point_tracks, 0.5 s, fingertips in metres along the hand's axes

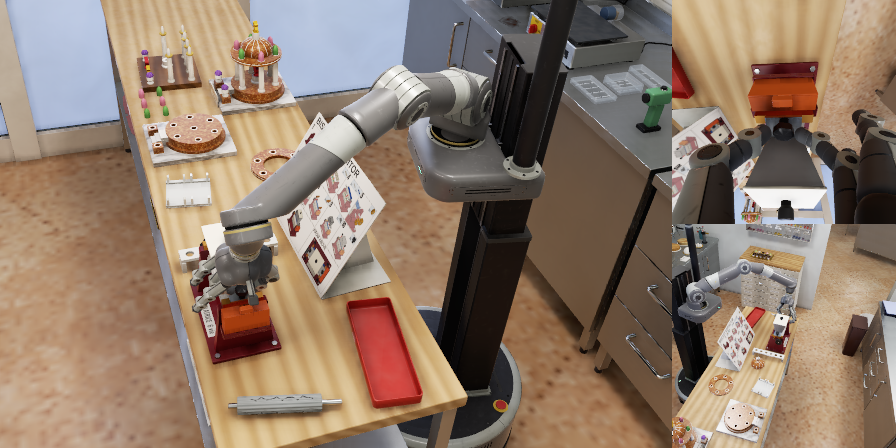R -200 134 1610, -14 48 87, -97 11 -22, 31, tips 0 -29 176, 30 97 176, 0 25 177, -30 95 176. Base. Camera 1333, 5 -77 -64
0: (242.7, 261.3, 1.506)
1: (252.7, 284.3, 1.616)
2: (228.9, 287.4, 1.605)
3 thumb: (0.000, -0.029, 0.176)
4 index: (0.030, 0.097, 0.176)
5 middle: (0.000, 0.025, 0.177)
6 ring: (-0.030, 0.095, 0.176)
base: (0.000, 0.000, 0.000)

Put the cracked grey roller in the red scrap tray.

0: (246.8, 255.1, 1.483)
1: (260.1, 278.3, 1.595)
2: (227.0, 285.7, 1.574)
3 thumb: (0.000, -0.039, 0.176)
4 index: (0.030, 0.123, 0.158)
5 middle: (0.000, 0.036, 0.177)
6 ring: (-0.030, 0.123, 0.159)
